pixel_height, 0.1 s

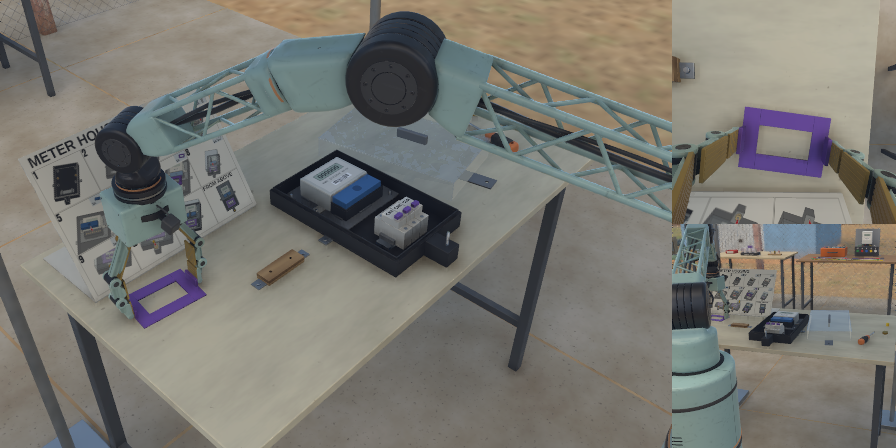R -331 946 982, 0 100 0, -76 0 -65, 135. Camera 966, 0 62 78, 100 0 0

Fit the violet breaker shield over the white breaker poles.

R160286029500500500490
